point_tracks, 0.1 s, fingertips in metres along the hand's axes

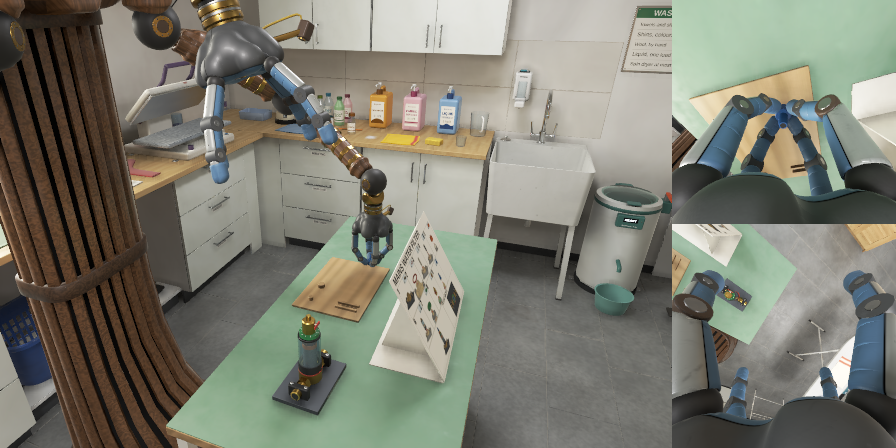R -100 -114 701, 31 91 27, -50 40 -77, 195, tips 0 -110 179, 109 0 179, 0 109 179, -109 0 179. L 120 122 1573, 1 90 43, 99 -6 11, 17, tips 0 18 178, 20 0 178, -1 -19 178, -17 0 178. Base. Camera 847, 0 -90 -43
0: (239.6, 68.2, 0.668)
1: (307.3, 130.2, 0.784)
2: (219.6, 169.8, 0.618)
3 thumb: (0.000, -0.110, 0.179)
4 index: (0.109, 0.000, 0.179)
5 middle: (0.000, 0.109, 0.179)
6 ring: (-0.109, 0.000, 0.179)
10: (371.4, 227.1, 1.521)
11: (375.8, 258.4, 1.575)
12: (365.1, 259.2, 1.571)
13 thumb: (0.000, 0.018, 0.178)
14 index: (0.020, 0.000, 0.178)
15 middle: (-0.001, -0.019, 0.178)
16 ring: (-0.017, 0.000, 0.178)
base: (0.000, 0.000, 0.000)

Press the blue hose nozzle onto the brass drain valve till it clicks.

0: (239.5, 68.4, 0.668)
1: (307.3, 130.3, 0.783)
2: (219.5, 170.2, 0.618)
10: (367.5, 228.2, 1.472)
11: (369.9, 260.6, 1.526)
12: (363.2, 261.2, 1.523)
13 thumb: (0.000, 0.005, 0.171)
14 index: (0.000, 0.000, 0.167)
15 middle: (0.000, 0.001, 0.167)
16 ring: (0.001, 0.000, 0.167)
